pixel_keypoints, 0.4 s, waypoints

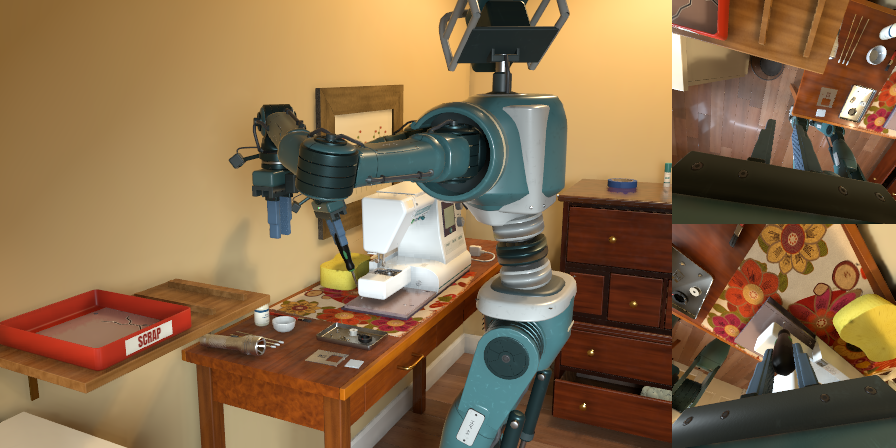R 12 45 1863, 33 92 22, -42 -7 91, 25. L -107 12 1318, 1 98 22, 48 -20 85, 24. Base. Camera 1382, -2 -98 -21

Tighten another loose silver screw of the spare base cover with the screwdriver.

R489461500507521508501523493 L442415500451503502436511498 B499500500
